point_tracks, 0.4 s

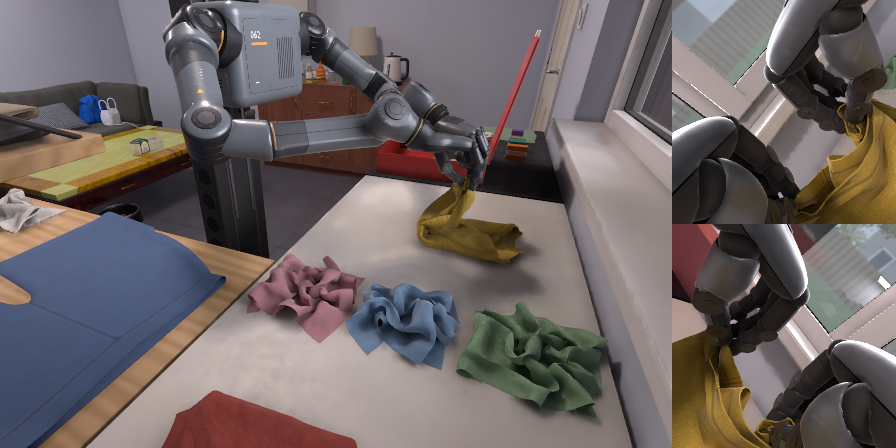R 276 -87 779, 40 88 27, 92 -38 -12, 0, tips 17 44 121, 24 57 125, 6 56 125, -13 49 121. L 318 -130 859, 39 88 26, -59 2 81, 0, tips 17 -46 120, 25 -58 125, 6 -56 124, -13 -51 121. Base. Camera 1199, 0 -88 -47
0: (446.8, 128.9, 0.747)
1: (459.9, 184.0, 0.781)
2: (468.9, 180.3, 0.778)
3: (0.017, 0.044, 0.121)
4: (0.024, 0.057, 0.125)
5: (0.006, 0.056, 0.125)
6: (-0.013, 0.049, 0.121)
10: (454.8, 118.7, 0.828)
11: (466.4, 168.2, 0.867)
12: (474.0, 167.0, 0.851)
13: (0.017, -0.046, 0.120)
14: (0.025, -0.058, 0.125)
15: (0.006, -0.056, 0.124)
16: (-0.013, -0.051, 0.121)
base: (0.000, 0.000, 0.000)

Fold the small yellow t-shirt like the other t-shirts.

0: (457.6, 140.7, 0.746)
1: (472.7, 194.8, 0.778)
2: (481.6, 190.8, 0.775)
3: (0.022, 0.073, 0.105)
4: (0.022, 0.035, 0.115)
5: (0.006, 0.044, 0.119)
6: (-0.013, 0.050, 0.121)
10: (464.5, 129.7, 0.828)
11: (477.6, 178.2, 0.865)
12: (485.3, 176.9, 0.849)
13: (0.021, -0.071, 0.106)
14: (0.023, -0.037, 0.116)
15: (0.006, -0.046, 0.120)
16: (-0.013, -0.052, 0.121)
